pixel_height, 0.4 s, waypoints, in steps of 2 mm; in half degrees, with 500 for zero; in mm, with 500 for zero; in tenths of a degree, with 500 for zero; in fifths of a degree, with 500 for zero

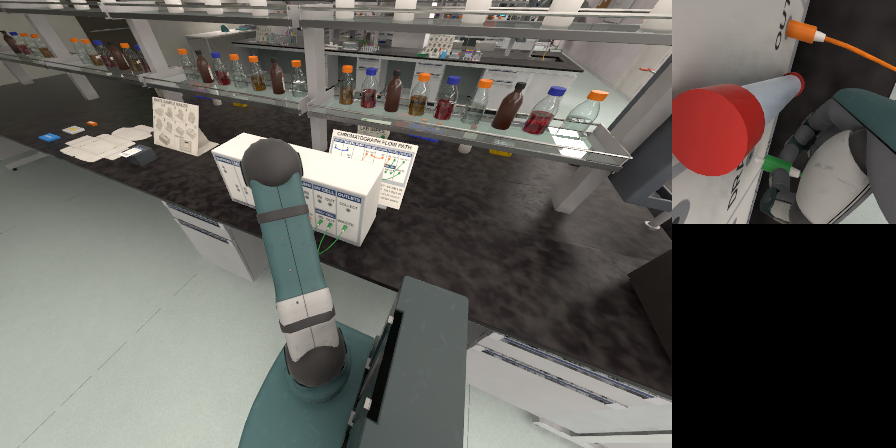R -229 645 708, -48 37 80, 35 91 -22, 1, tips 18 35 106, 19 56 108, 7 45 63. Base. Head -66 46. Camera 1551, 0 72 70, 100 0 0

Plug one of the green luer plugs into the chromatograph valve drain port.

R282209453500500500499t502517490i503483489m500500500 B500500500 E501500
